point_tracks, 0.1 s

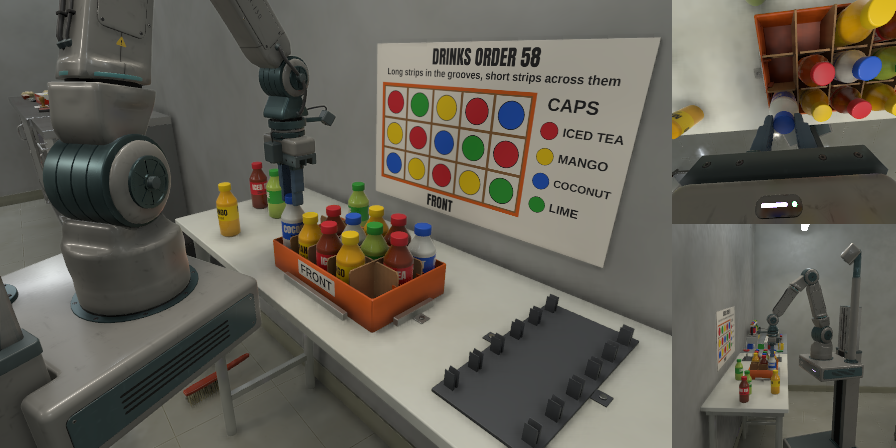R -86 -54 838, 2 92 39, 62 29 -73, 28. Base. Camera 434, -2 -92 -39
0: (287.2, 134.9, 0.791)
1: (284.7, 192.9, 0.856)
2: (298.1, 198.9, 0.820)
base: (0.000, 0.000, 0.000)

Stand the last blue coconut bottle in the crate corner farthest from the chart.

0: (287.9, 145.2, 0.799)
1: (286.0, 202.1, 0.862)
2: (298.2, 207.9, 0.830)
